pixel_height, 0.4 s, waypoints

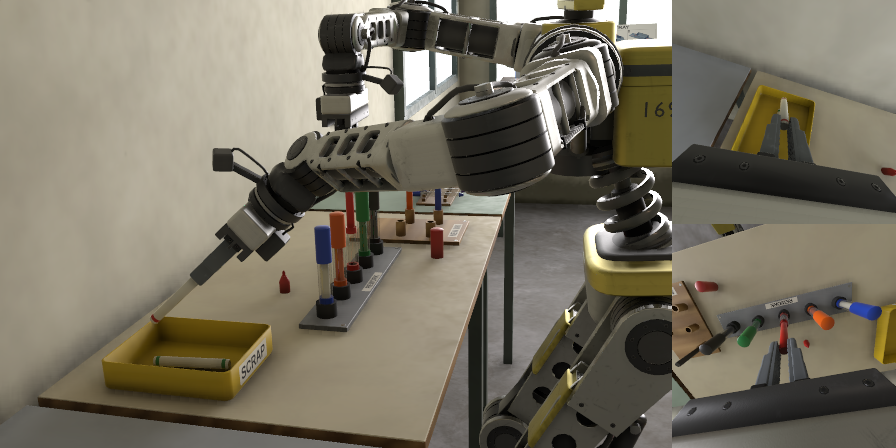R 7 259 1229, 0 100 0, -29 0 -96, 12. L -185 324 934, -73 66 14, 20 1 98, 12. Base. Camera 464, -1 28 96, 100 5 0

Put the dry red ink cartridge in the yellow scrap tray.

R348172194500500500488 L203278130500500500488 B500500500
